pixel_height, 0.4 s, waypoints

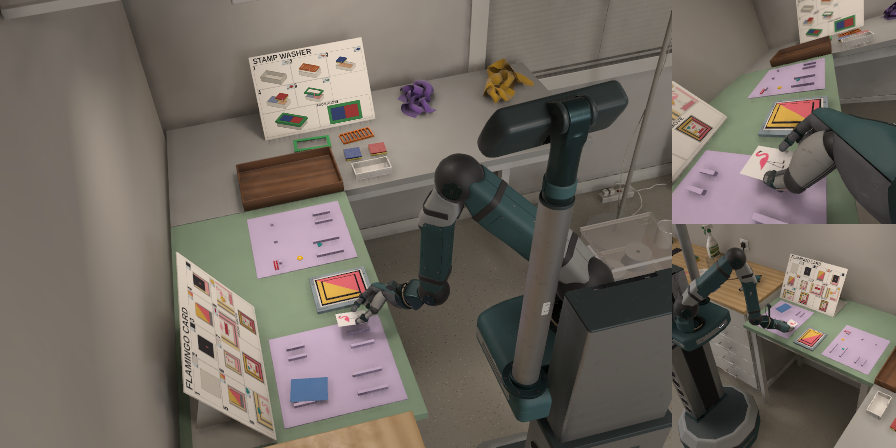R -59 1311 1111, -78 56 -28, -19 22 96, 23, tips 15 18 124, 15 69 125, 6 43 68. Base. Camera 1360, -6 67 74, 100 9 0

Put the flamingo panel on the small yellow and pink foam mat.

R356312049500500500484t500505500i500496499m500500500 B575500501
